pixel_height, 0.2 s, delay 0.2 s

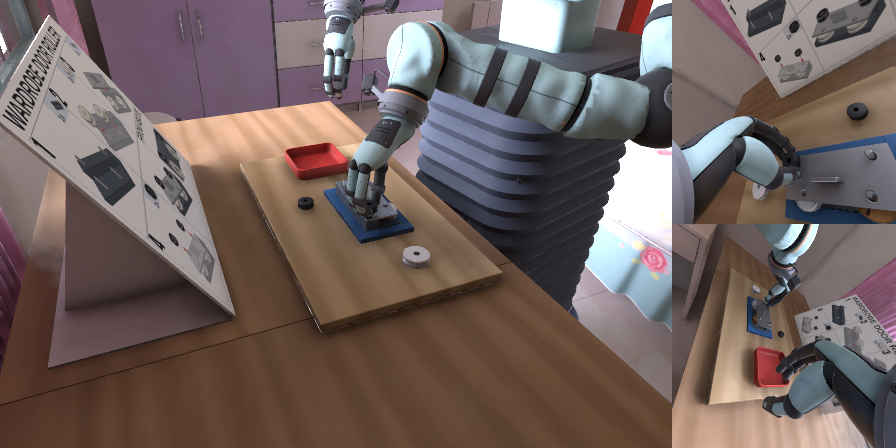R 6 263 824, 0 100 0, -32 0 -95, 33, tips 12 16 104, 20 62 105, 6 62 105. L 43 332 549, 0 100 1, 57 -1 82, 16, tips 11 -25 104, 20 -53 105, 5 -54 105. Base. Camera 392, 0 55 83, 100 0 0

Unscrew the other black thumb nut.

R339087129t500501500i500500500 L369202059499498500485t503488497i499506498m500507498 B500500500
